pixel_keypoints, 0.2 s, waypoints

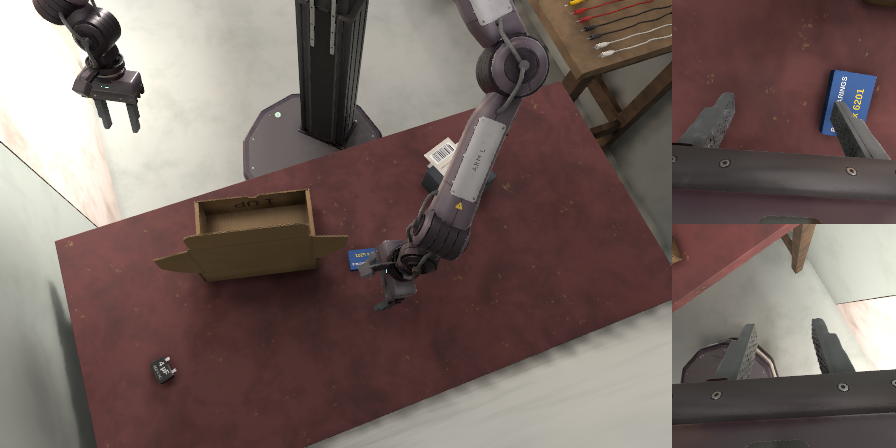R -452 -211 1125, -8 67 74, -99 -13 1, 50. L 84 128 1135, -34 38 86, -19 -92 34, 89. Base. Camera 1975, 3 -35 -94

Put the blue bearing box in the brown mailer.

R273274500 L557536510529527510537599510 B500500500
